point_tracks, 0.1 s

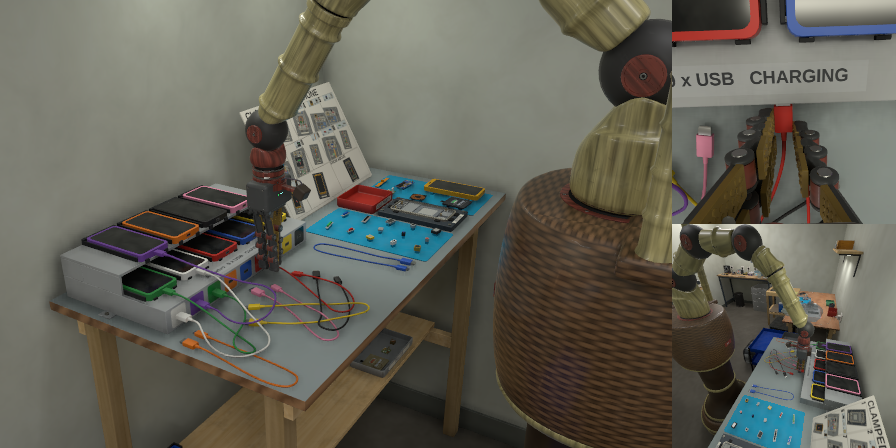R -132 72 1376, 0 91 40, 49 -35 79, 15. Base. Camera 662, 1 -91 -40
0: (269.2, 204.4, 1.328)
1: (266.9, 260.9, 1.362)
2: (276.3, 254.3, 1.390)
base: (0.000, 0.000, 0.000)

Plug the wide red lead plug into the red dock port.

0: (265.8, 202.1, 1.331)
1: (265.0, 257.1, 1.371)
2: (270.6, 253.3, 1.388)
